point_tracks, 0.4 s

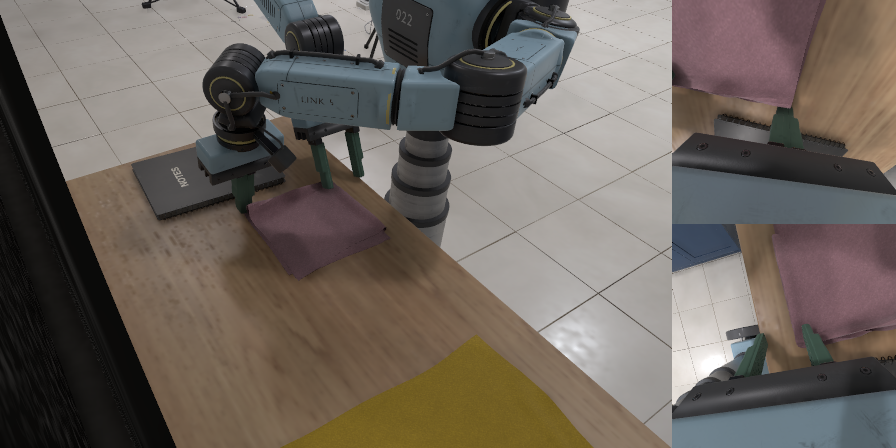R 10 -79 899, 21 92 33, -83 35 -44, 49. L -139 -32 841, -8 71 70, -83 34 -44, 0. Camera 545, 3 -76 -65
0: (325.6, 100.1, 0.858)
1: (359.0, 167.6, 0.914)
2: (323.4, 180.9, 0.883)
10: (239.4, 136.6, 0.757)
11: (236.8, 204.1, 0.836)
12: (248.8, 199.8, 0.845)

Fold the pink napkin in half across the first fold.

0: (329.5, 100.8, 0.863)
1: (362.6, 167.6, 0.919)
2: (327.5, 181.1, 0.889)
10: (239.4, 138.6, 0.759)
11: (237.0, 205.7, 0.838)
12: (248.9, 201.3, 0.847)
